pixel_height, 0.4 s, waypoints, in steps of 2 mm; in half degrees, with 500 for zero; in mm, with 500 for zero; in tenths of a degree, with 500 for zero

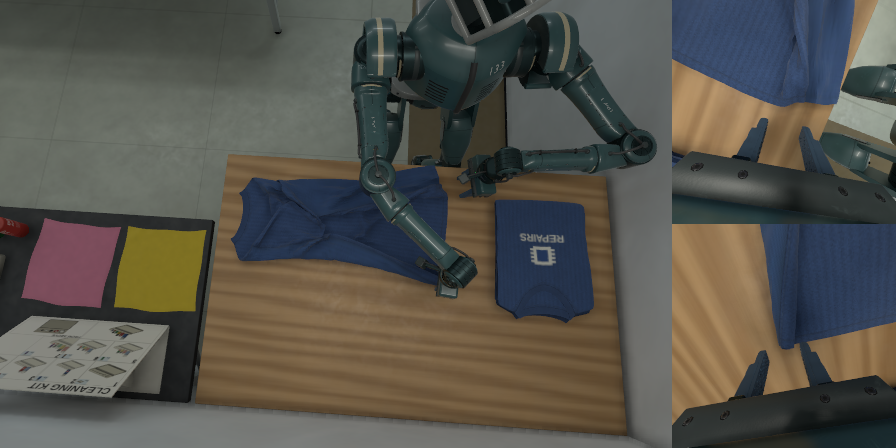R 289 1170 95, 1 100 -1, 17 1 98, 44. L 369 1156 373, -25 97 1, -8 -3 100, 44. Base. Camera 2018, -1 98 22, 100 1 0

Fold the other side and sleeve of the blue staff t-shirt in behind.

R439279423500502501500 L460184429499507502500 B500500500
